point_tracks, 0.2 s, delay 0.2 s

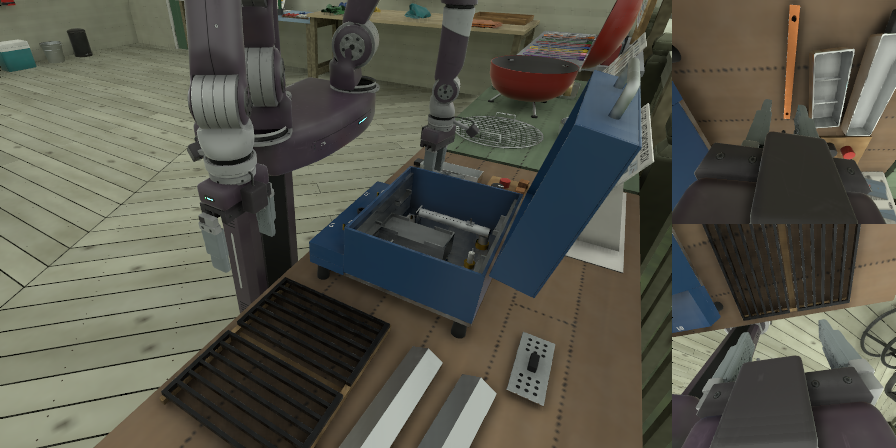R -142 31 625, 1 82 57, -53 49 -70, 94. L 274 -157 1127, -1 83 56, 70 -40 59, 35. Base. Camera 594, 0 -83 -56
0: (232.4, 174.7, 0.556)
1: (267.5, 224.9, 0.664)
2: (217.5, 263.2, 0.585)
10: (438.8, 126.8, 1.060)
11: (437.4, 164.6, 1.144)
12: (426.6, 170.7, 1.111)
base: (0.000, 0.000, 0.000)

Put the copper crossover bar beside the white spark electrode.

0: (232.4, 174.5, 0.556)
1: (267.5, 224.7, 0.665)
2: (217.4, 262.9, 0.585)
10: (437.0, 137.8, 1.091)
11: (435.0, 173.4, 1.177)
12: (426.6, 180.5, 1.141)
